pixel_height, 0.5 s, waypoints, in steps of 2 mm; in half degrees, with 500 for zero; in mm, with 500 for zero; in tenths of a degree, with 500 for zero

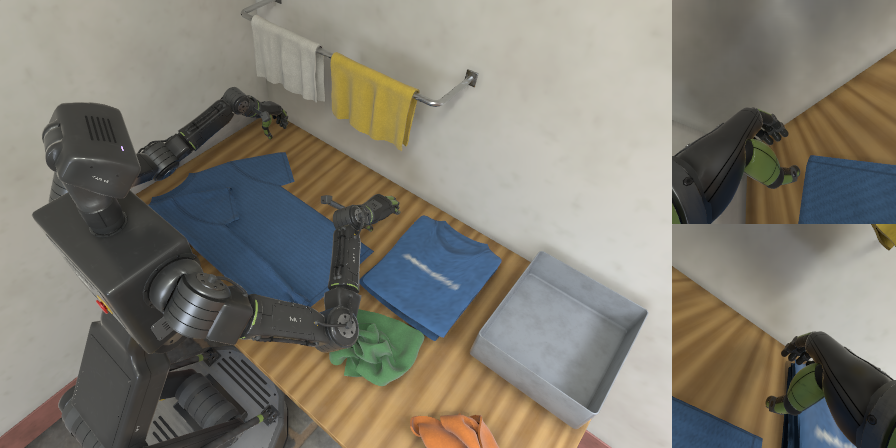R 127 1037 902, 22 94 27, 62 -35 70, 68, tips 15 5 124, 21 88 126, 4 89 125, -13 89 122, -27 88 109. L -206 1002 1271, 9 99 9, -65 13 -75, 49, tips 15 -15 124, 21 -79 125, 4 -79 125, -12 -80 122, -28 -81 109. Base. Camera 1924, 0 76 65, 100 0 0

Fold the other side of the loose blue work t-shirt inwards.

R370225441485500513479t500509500i500488500m500488500r500490500l500491499 L275137448494500505485t500491500i500507500m500506499r500507500l500507500 B501500500
